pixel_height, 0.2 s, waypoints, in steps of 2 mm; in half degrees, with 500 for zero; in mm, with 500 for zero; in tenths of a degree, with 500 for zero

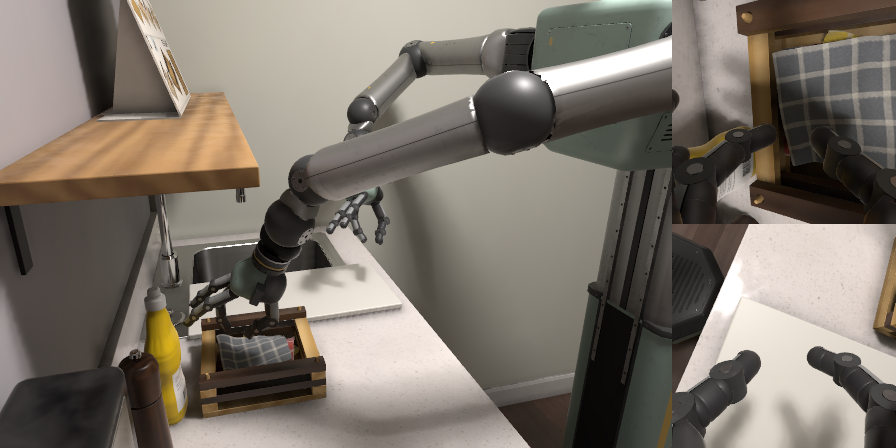R 76 401 1045, 10 81 -58, -75 -32 -57, 32, tips 0 -26 145, 23 102 129, 0 24 147, -23 102 129. L -180 446 738, -46 87 17, 89 45 10, 23, tips 0 28 145, 23 -78 145, 0 -13 147, -23 -77 145. Base. Camera 1465, 0 33 94, 100 1 0

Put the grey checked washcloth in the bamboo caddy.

R370235532500500500499t500500500i500500500m500500500r500500500 L239318516501502498501t500500500i500499500m500500500r500500500
